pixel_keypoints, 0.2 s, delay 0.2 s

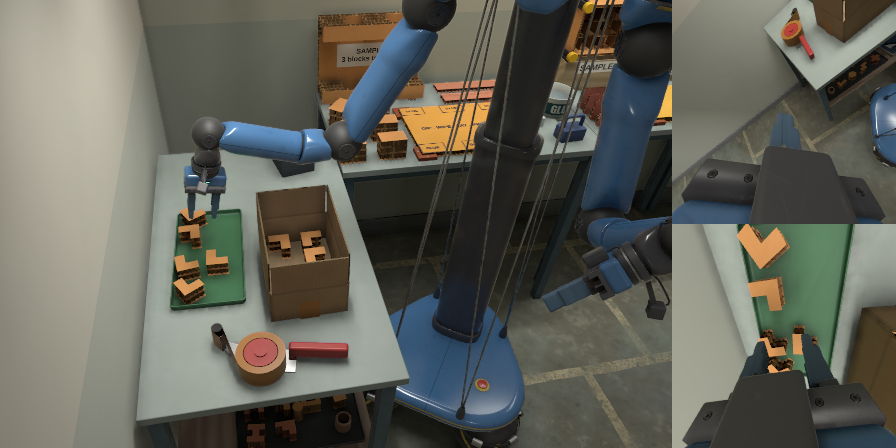R -335 -31 1385, -20 78 59, 94 -1 34, 45. L 371 132 942, -78 49 39, 39 -9 91, 0. Base. Camera 1048, 3 -75 -66

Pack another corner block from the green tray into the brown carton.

R363438538347494538373493538 L782565500714612502714616497
